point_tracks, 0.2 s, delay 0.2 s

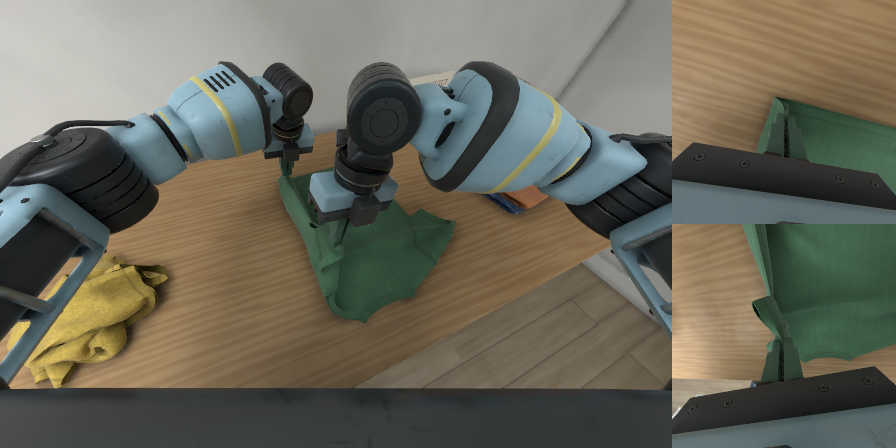R 4 23 377, -20 67 71, 88 -19 43, 4. L -129 -141 584, -20 46 86, 91 -25 34, 3. Base. Head 0 52. Camera 1229, 0 -62 -79
0: (356.2, 178.4, 0.291)
1: (330.9, 238.0, 0.372)
2: (343.2, 234.9, 0.382)
10: (285.9, 131.3, 0.481)
11: (289.7, 168.3, 0.588)
12: (281.1, 169.7, 0.580)
base: (0.000, 0.000, 0.000)
head: (0.001, 0.906)

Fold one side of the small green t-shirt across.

0: (391.1, 177.8, 0.319)
1: (358.5, 234.3, 0.396)
2: (366.6, 231.1, 0.407)
10: (297.0, 133.1, 0.490)
11: (297.0, 168.3, 0.598)
12: (288.0, 169.6, 0.588)
head: (0.004, 0.906)
